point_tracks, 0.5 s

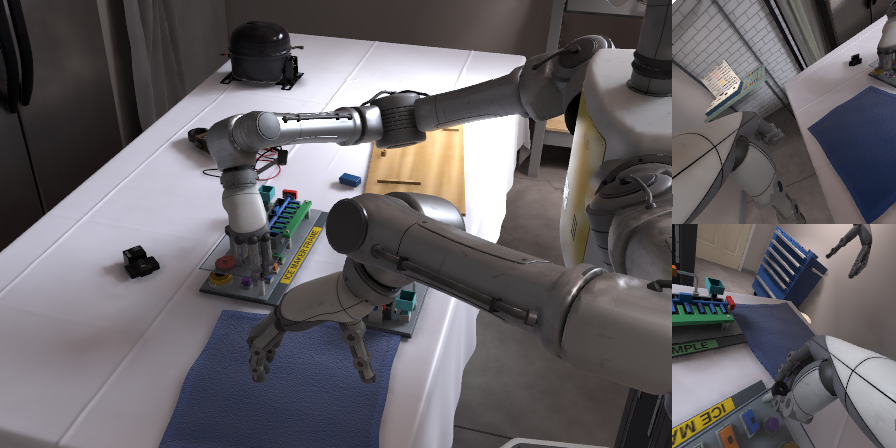R -139 77 1363, 1 84 54, 23 53 -82, 15, tips 16 36 134, 26 68 135, 6 65 135, -11 44 64. L -23 164 889, 1 84 54, 99 8 -13, 104, tips 9 10 133, 25 -112 135, 6 -113 135, -11 -113 131. Base. Camera 875, -1 -84 -54
0: (253.4, 209.2, 1.298)
1: (256.4, 260.5, 1.378)
2: (259.2, 271.7, 1.349)
3: (0.016, 0.036, 0.134)
4: (0.026, 0.068, 0.135)
5: (0.006, 0.065, 0.135)
6: (-0.011, 0.044, 0.064)
10: (313.2, 280.9, 0.824)
11: (368.3, 367.9, 0.881)
12: (264.2, 357.4, 0.897)
13: (0.009, 0.010, 0.133)
14: (0.025, -0.112, 0.135)
15: (0.006, -0.113, 0.135)
16: (-0.011, -0.113, 0.131)
base: (0.000, 0.000, 0.000)

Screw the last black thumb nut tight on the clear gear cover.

0: (253.2, 208.9, 1.299)
1: (259.4, 262.5, 1.372)
2: (255.6, 268.9, 1.356)
3: (0.017, 0.056, 0.126)
4: (0.023, 0.057, 0.131)
5: (0.006, 0.053, 0.130)
6: (-0.011, 0.045, 0.061)
10: (313.4, 280.6, 0.824)
11: (368.4, 367.7, 0.881)
12: (264.4, 357.2, 0.897)
base: (0.000, 0.000, 0.001)
